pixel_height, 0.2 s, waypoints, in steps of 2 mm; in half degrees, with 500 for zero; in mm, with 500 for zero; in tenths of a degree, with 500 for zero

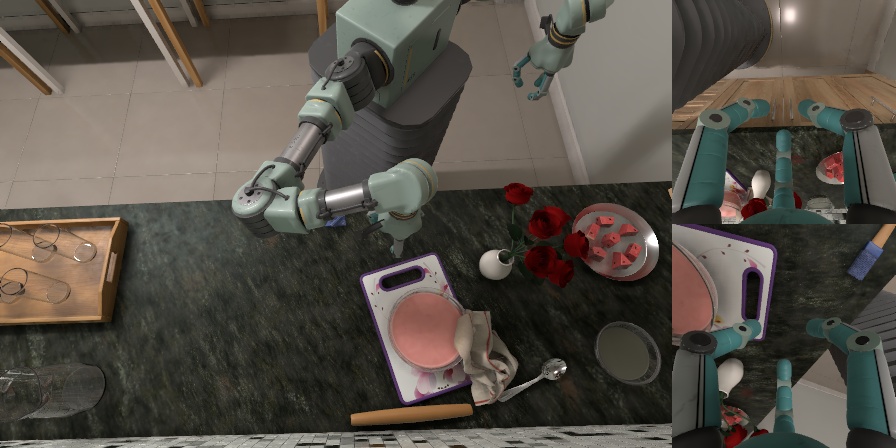R 99 802 281, 0 100 0, 1 0 100, 55, tips 0 -35 146, 31 18 147, -30 18 147. L 467 791 670, 0 100 0, 87 0 49, 35, tips 0 26 147, 22 -13 146, -22 -13 146. Base. Camera 1899, -4 93 36, 100 4 0

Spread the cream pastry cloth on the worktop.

R393232548500500500499t500500500i500500500m500500500 L530085554500500500501t500500499i500500500m500500500 B495494437
